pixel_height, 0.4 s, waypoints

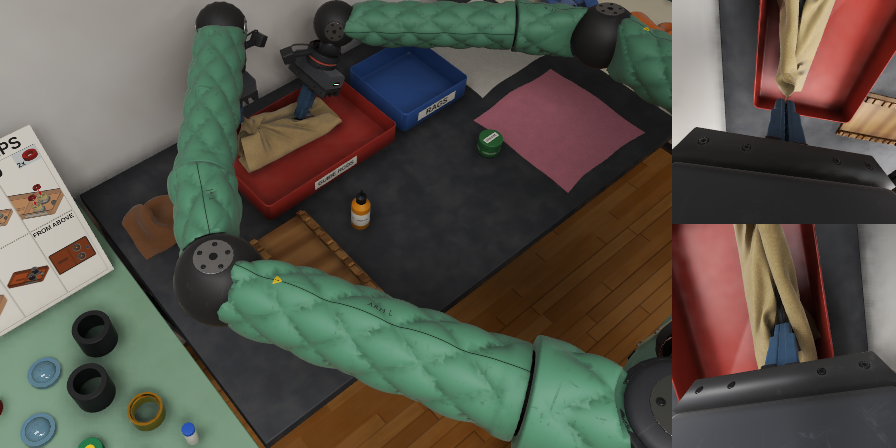R -75 1045 1057, -36 90 -24, -65 -6 75, 0. L -194 959 958, 0 100 0, 63 0 -78, 2. Base. Camera 1091, 0 81 59, 100 0 0

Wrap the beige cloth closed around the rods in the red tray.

R296111052500500500500 L235115133500500500501 B500500500
